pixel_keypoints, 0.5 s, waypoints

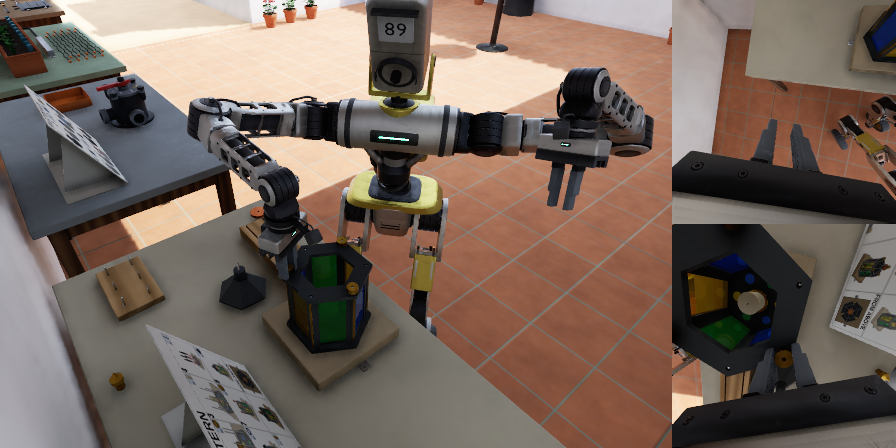R -103 96 941, 1 79 62, -46 55 -70, 22. L 423 -42 831, -7 96 27, -54 -27 80, 20. Base. Camera 873, -1 -79 -62

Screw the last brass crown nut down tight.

R446500500455566484447565516 L736369500 B500500500
